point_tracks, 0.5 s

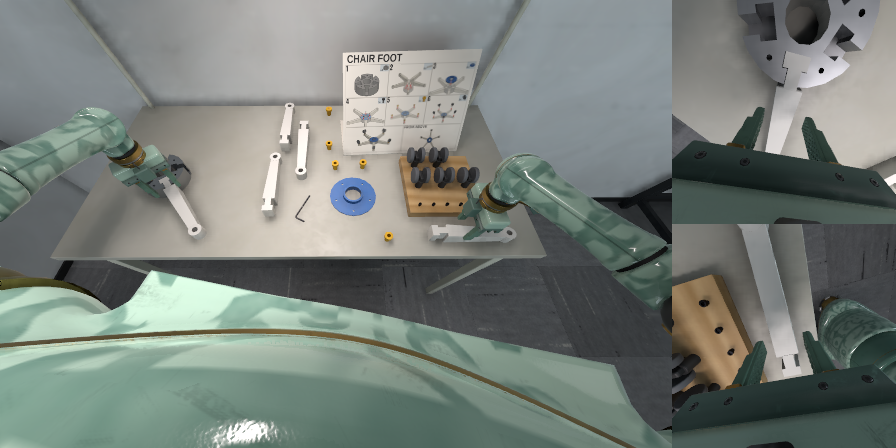R 353 6 609, 0 47 88, -2 88 -47, 52. L -507 -108 666, 0 46 89, 78 -56 28, 54. Base. Camera 618, 0 -46 -89
0: (492.3, 200.9, 0.503)
1: (461.7, 213.9, 0.626)
2: (468.4, 237.4, 0.593)
10: (132.0, 157.8, 0.559)
11: (176.8, 180.4, 0.677)
12: (152.2, 193.1, 0.656)
base: (0.000, 0.000, 0.000)

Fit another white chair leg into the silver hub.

0: (480.9, 210.2, 0.545)
1: (454.0, 220.6, 0.668)
2: (460.2, 242.9, 0.634)
10: (132.1, 157.8, 0.559)
11: (176.8, 180.4, 0.677)
12: (152.2, 193.1, 0.656)
